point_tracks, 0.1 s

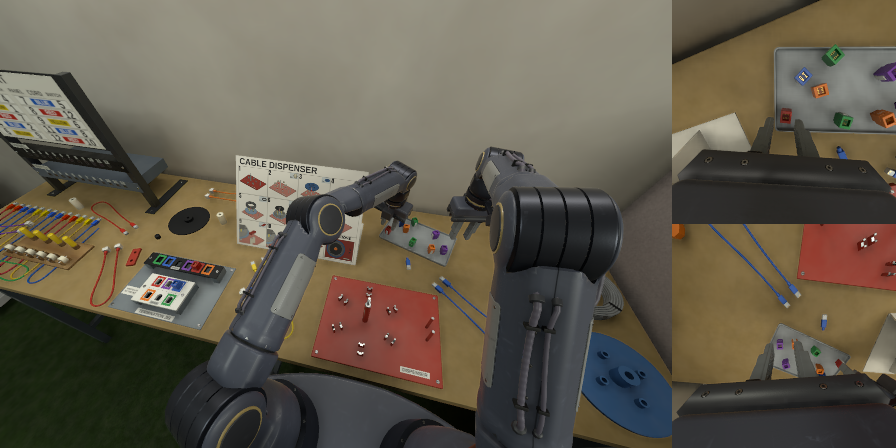R 343 29 689, 0 68 73, -100 -2 2, 28. L 182 0 863, 3 58 82, 80 47 -37, 29. Base. Camera 692, 0 -68 -73
0: (477.4, 201.2, 0.601)
1: (468.0, 233.7, 0.688)
2: (450.4, 233.4, 0.689)
10: (393.2, 200.3, 0.765)
11: (394.0, 226.4, 0.854)
12: (381.5, 219.6, 0.872)
base: (0.000, 0.000, 0.000)

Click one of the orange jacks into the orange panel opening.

0: (477.5, 201.2, 0.601)
1: (468.1, 233.7, 0.688)
2: (450.5, 233.4, 0.689)
10: (393.9, 202.4, 0.774)
11: (394.5, 227.9, 0.864)
12: (382.2, 221.2, 0.881)
